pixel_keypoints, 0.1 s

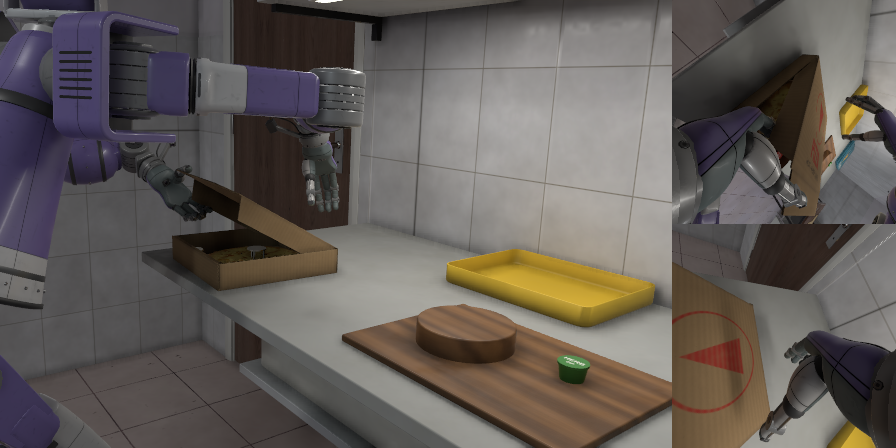R -40 -45 1367, 6 99 -10, 21 9 97, 96, tips 15 -12 123, 21 106 124, 4 106 125, -13 106 122. L -310 -74 1375, 65 4 -76, -33 -88 -33, 86, tips 16 5 124, 21 -97 125, 4 -95 125, -12 -92 122. Base. Camera 381, 3 -98 -21

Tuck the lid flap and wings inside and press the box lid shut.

R479390518465461518481474515t500500500i500500500m500500500r500500500 L337449500352419501369479499t499499500i500501500m500500500r500500500 B500500500
